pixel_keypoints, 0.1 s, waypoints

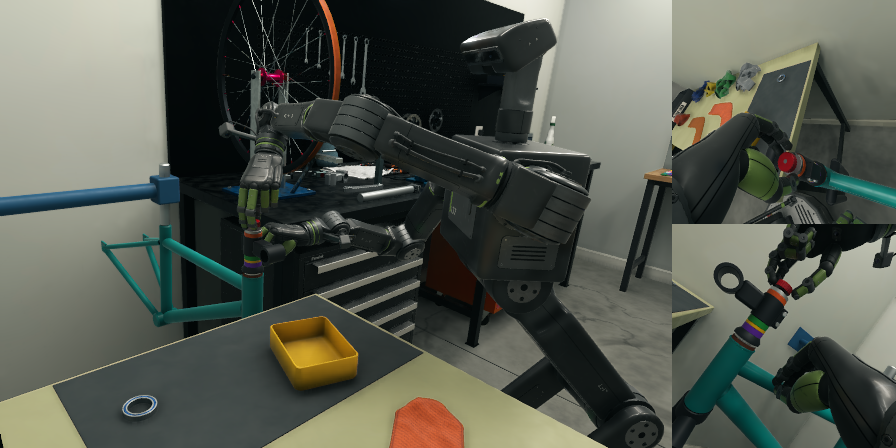R -181 90 1053, -65 74 -18, -55 -62 -56, 0, tips 15 42 123, 22 51 126, 4 50 125, -12 51 122, -28 53 109. L -169 -7 933, -7 96 28, 10 -27 96, 31, tips 14 -23 124, 24 -70 125, 6 -70 125, -10 -41 61, -22 -40 55. Base. Camera 414, 6 -96 -28

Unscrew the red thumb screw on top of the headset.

R456500498424561499418553499t501502499i499497499m500500500r500500500l500501500 L418406499423489501410498497t500500500i500500500m500500500r500500500l501501503 B500500500
